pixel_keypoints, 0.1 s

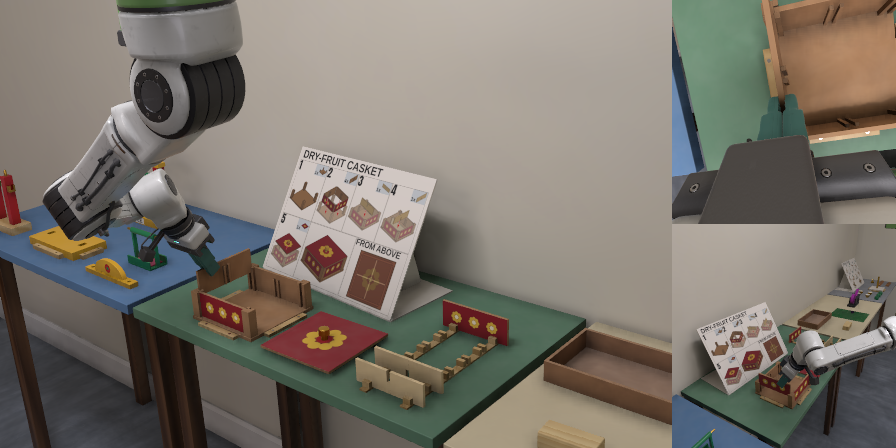R -264 90 1819, 38 67 63, 74 19 -65, 5. Base. Camera 810, -6 -93 -35

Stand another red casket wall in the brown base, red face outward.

R347520504372575503378578505 B500500500
